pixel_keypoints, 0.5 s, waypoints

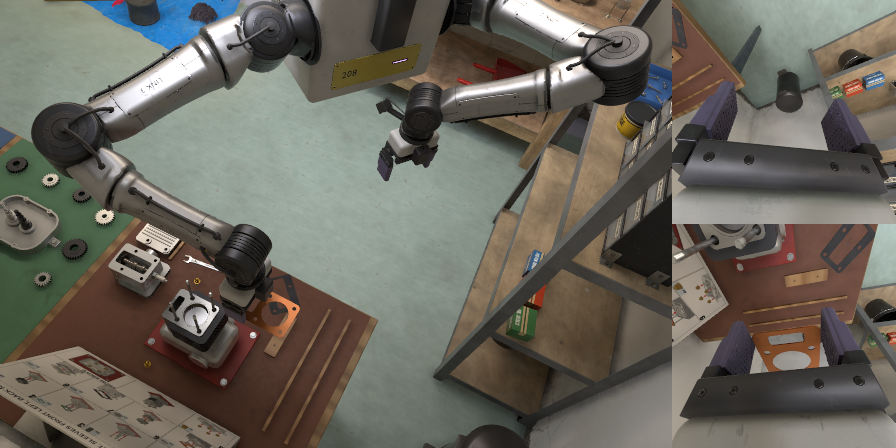R -170 141 964, -11 54 84, 44 -73 53, 73. L 151 -131 1113, -12 53 84, 89 -32 33, 94. Base. Camera 1164, 12 -53 -84

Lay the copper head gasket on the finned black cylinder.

R323529477320604481348549479 L580354500 B500500500
